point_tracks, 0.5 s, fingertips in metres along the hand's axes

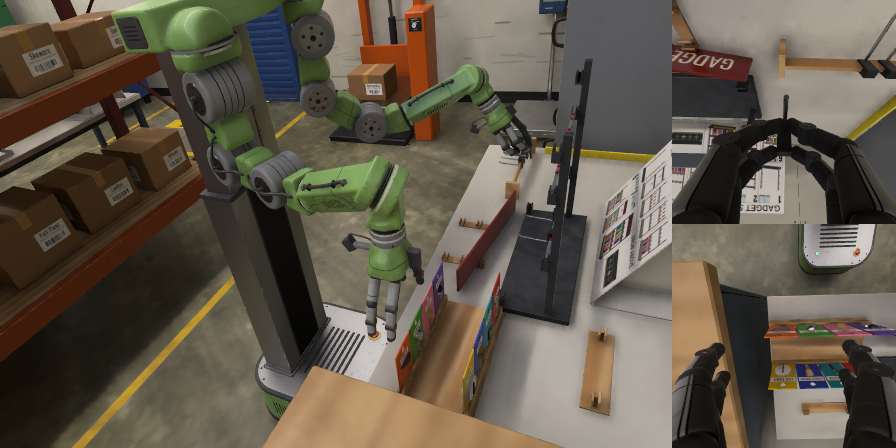R 112 145 873, 17 81 56, 46 -57 68, 126, tips 18 -74 147, 18 74 147, -18 74 147, -18 -74 147. L 543 -220 1384, 64 74 19, 45 -57 68, 0, tips 19 8 144, 18 -6 143, -18 -14 146, -18 15 146. Base. Camera 863, -17 -81 -56
0: (389.3, 251.2, 0.805)
1: (380.4, 330.4, 0.823)
2: (409.9, 276.0, 0.923)
3 thumb: (0.018, -0.074, 0.147)
4 index: (0.018, 0.074, 0.147)
5 middle: (-0.018, 0.074, 0.147)
6 ring: (-0.018, -0.074, 0.147)
10: (497.2, 115.5, 1.360)
11: (521.5, 146.1, 1.390)
12: (520.3, 149.3, 1.377)
13 thumb: (0.019, 0.008, 0.144)
14 index: (0.018, -0.006, 0.143)
15 middle: (-0.018, -0.014, 0.146)
16 ring: (-0.018, 0.015, 0.146)
base: (0.000, 0.000, 0.000)

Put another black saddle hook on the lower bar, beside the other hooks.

0: (389.1, 251.3, 0.805)
1: (380.3, 330.4, 0.823)
2: (409.8, 276.0, 0.923)
10: (501.0, 119.9, 1.230)
11: (532.3, 150.8, 1.252)
12: (530.7, 155.2, 1.235)
13 thumb: (0.019, 0.010, 0.145)
14 index: (0.018, -0.008, 0.144)
15 middle: (-0.018, -0.008, 0.144)
16 ring: (-0.018, 0.009, 0.144)
